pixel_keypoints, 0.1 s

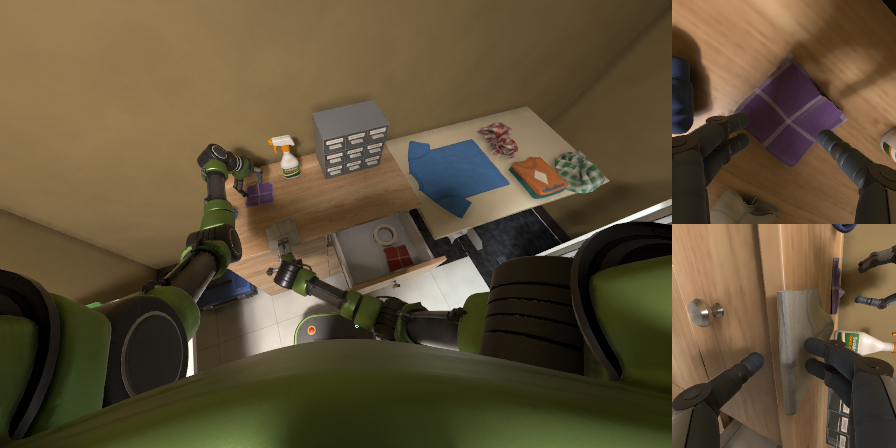R -202 96 912, -31 -52 80, -17 -79 -58, 40, tips 0 -29 145, 12 28 147, -12 28 147. L -360 -161 966, 0 46 89, 65 -68 35, 68, tips 0 43 145, 12 -42 146, -12 -42 146. Base. Camera 1015, 0 -46 -89

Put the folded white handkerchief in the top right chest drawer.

R454561507452540507447524508t500500500i500500500m500500500 L406415500423435498409451503t500500500i500500500m500501501 B500500500
